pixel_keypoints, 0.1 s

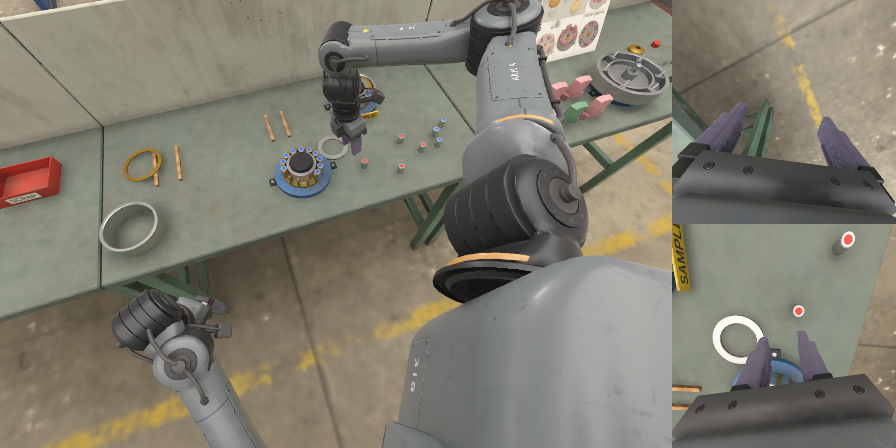R 46 -229 825, 14 39 91, 56 73 -39, 36. L -280 233 611, 0 44 90, -29 86 -42, 94. Base. Head -73 64. Camera 737, 0 -44 -90

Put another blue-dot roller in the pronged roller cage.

R532329509526367507539384509 L342650501357702500382621501 B500500500
